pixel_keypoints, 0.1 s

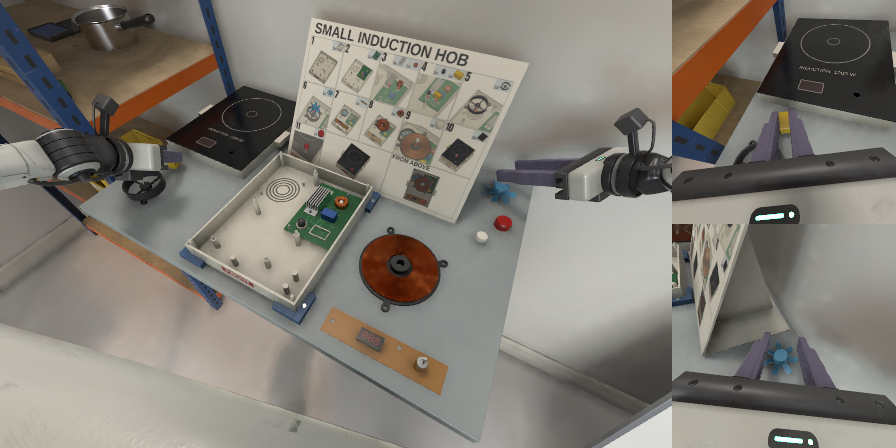R 367 -110 621, -42 -19 89, 86 -40 32, 46. L -383 -157 697, 5 -21 98, 100 6 -4, 17. Base. Head 15 52. Camera 492, 0 -61 -79

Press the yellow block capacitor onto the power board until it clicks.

R740422500 L298389463344394468336392469 E501499
